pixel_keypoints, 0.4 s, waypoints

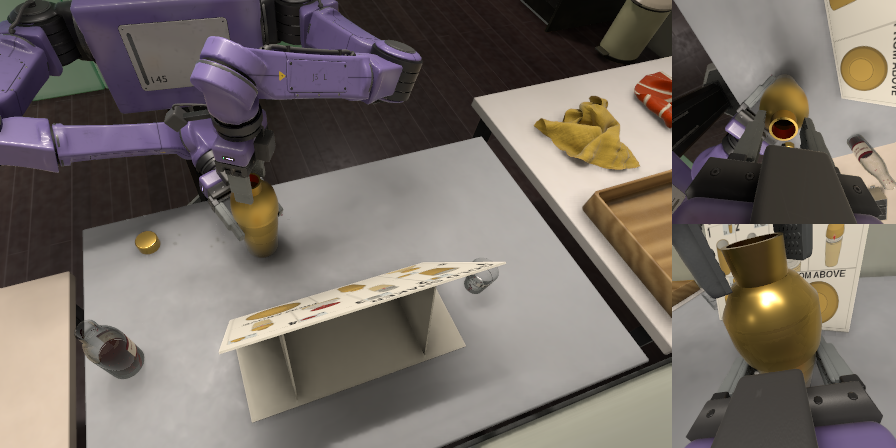R -145 -6 779, 61 78 -12, -75 53 -40, 76. L -142 -68 692, -4 56 83, -23 80 -56, 49. Base. Camera 738, 4 -56 -83

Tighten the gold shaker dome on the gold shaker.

R385421500440476497403512503 L403356500420460503408416497 B500500500
